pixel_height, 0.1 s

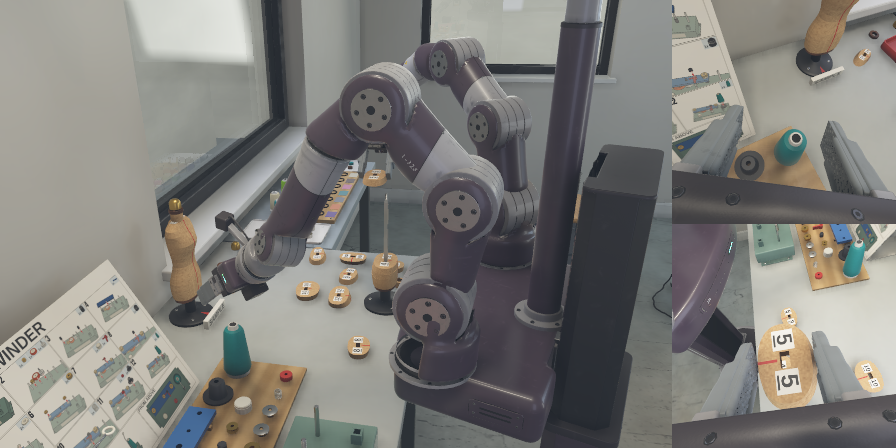R 76 432 1250, -17 64 -74, -97 1 23, 51. L -216 530 919, -54 64 54, 72 3 69, 73. Base. Camera 756, -1 41 91, 100 3 0

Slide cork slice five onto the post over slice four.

R382175323500499499490 L223287225500500500500 B500500500
